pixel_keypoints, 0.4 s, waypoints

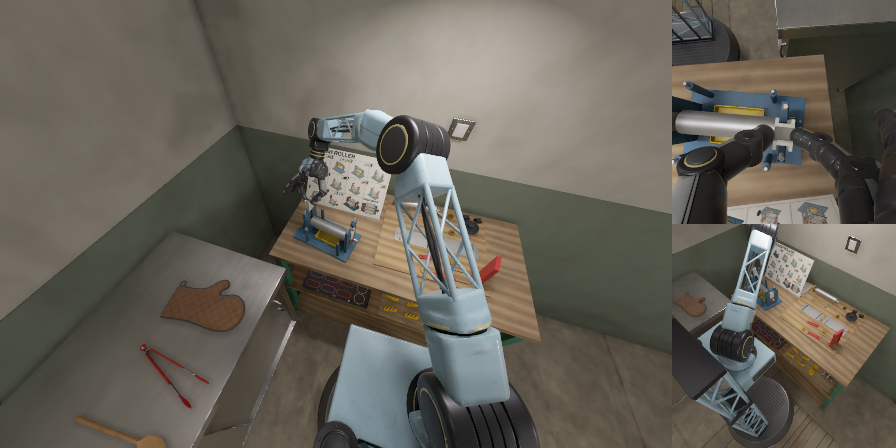R -115 -111 967, -22 86 46, -89 -37 27, 16, tips 0 -22 176, 30 102 173, 0 17 178, -30 102 172. Base. Head 17 52. Camera 1774, 1 -62 -79

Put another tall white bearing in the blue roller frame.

R477422510475463509470461504t500505499i500499501m500494498r500499501 E499500
